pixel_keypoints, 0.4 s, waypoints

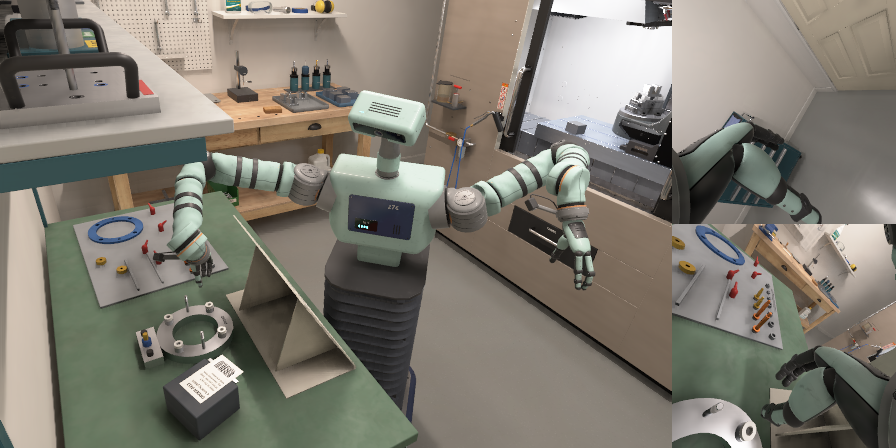R -361 146 1243, -4 87 49, 9 -49 87, 34, tips 13 16 105, 20 62 105, 6 63 106. L 513 107 1020, -5 86 50, -20 -50 84, 81, tips 13 10 103, 18 -89 104, 3 -90 105. Base. Camera 882, 5 -86 -50

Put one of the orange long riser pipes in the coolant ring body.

R352485581358543584356532573t500500500i500500500 L744500500714551500742589500 B500500500
